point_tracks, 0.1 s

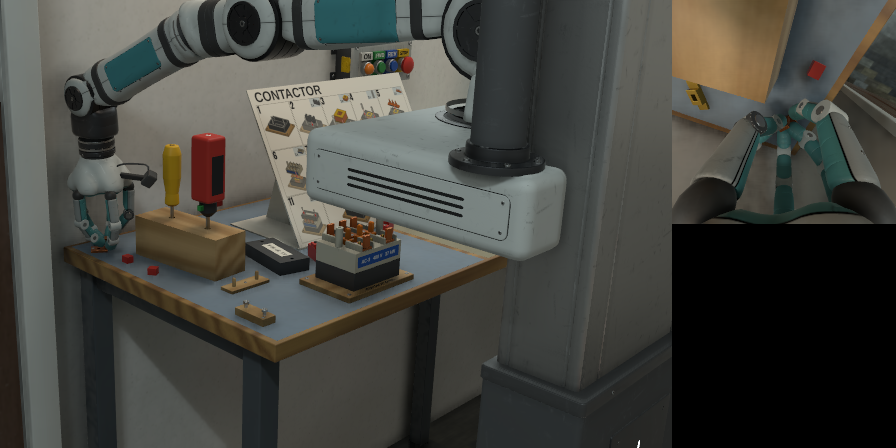R -398 23 1597, 0 93 36, -97 9 -24, 4, tips 0 -8 146, 22 -7 147, 7 9 145, -6 9 145, -21 -7 147. Base. Camera 548, 4 -95 -30
0: (98.2, 170.0, 1.554)
1: (111.7, 235.7, 1.600)
2: (97.5, 237.0, 1.594)
3: (0.000, -0.008, 0.146)
4: (0.022, -0.007, 0.147)
5: (0.007, 0.009, 0.145)
6: (-0.006, 0.009, 0.145)
7: (-0.021, -0.007, 0.147)
base: (0.000, 0.000, 0.000)

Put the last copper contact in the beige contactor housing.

0: (98.0, 166.3, 1.552)
1: (110.3, 232.3, 1.597)
2: (98.4, 233.4, 1.592)
3: (0.000, -0.002, 0.142)
5: (0.002, 0.003, 0.141)
6: (-0.001, 0.003, 0.141)
7: (-0.022, -0.007, 0.147)
